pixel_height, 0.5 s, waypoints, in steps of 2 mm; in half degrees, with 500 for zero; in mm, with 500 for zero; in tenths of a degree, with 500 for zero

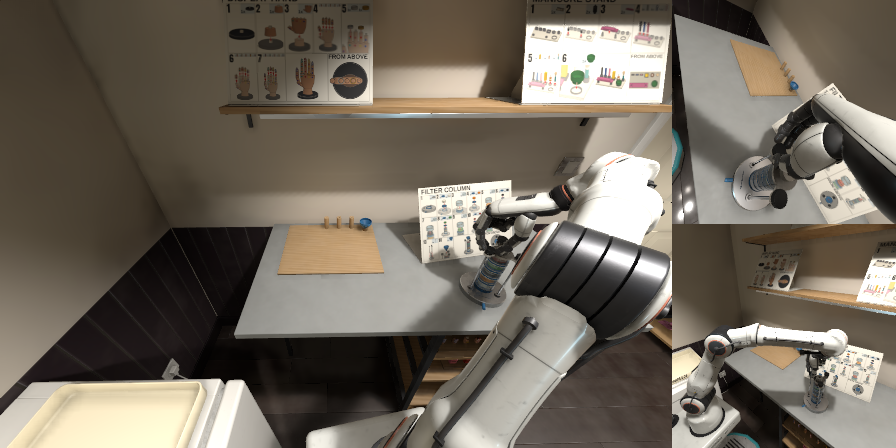R 470 443 514, -1 100 -1, -70 0 72, 19, tips 20 46 177, 34 86 178, 9 86 178, -14 57 94, -30 55 85. Base. Camera 1553, 0 57 82, 100 0 0

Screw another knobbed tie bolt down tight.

R491245556502588498485t502504499i500499500m501497499r500501500l500500500 B500500500
